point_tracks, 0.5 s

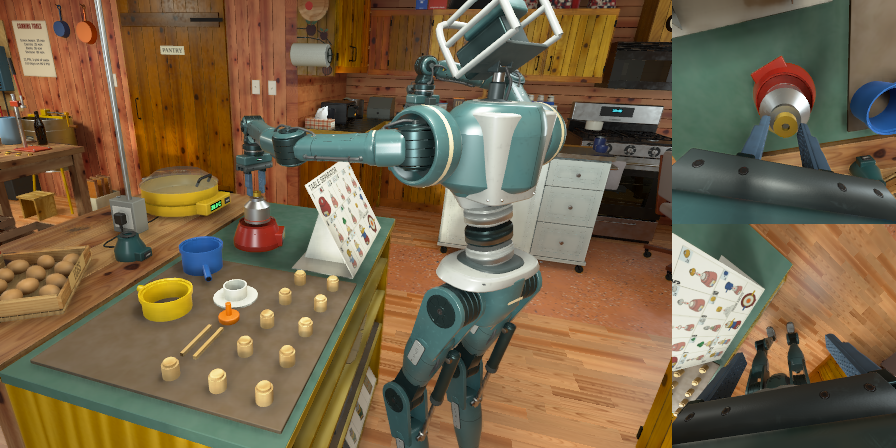R 283 -312 1369, -3 93 36, 83 -17 53, 110. L -262 -109 1324, -2 94 35, -65 25 -72, 39. Base. Camera 566, 3 -93 -36
0: (422.3, 93.8, 1.326)
1: (404.3, 132.0, 1.335)
2: (432.0, 129.9, 1.404)
10: (253.2, 153.2, 1.283)
11: (247.7, 191.5, 1.303)
12: (261.9, 188.1, 1.346)
base: (0.000, 0.000, 0.000)

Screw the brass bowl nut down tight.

0: (422.4, 93.8, 1.326)
1: (404.3, 132.0, 1.335)
2: (432.1, 129.9, 1.403)
10: (253.0, 153.0, 1.281)
11: (256.5, 192.0, 1.297)
12: (252.9, 187.4, 1.348)
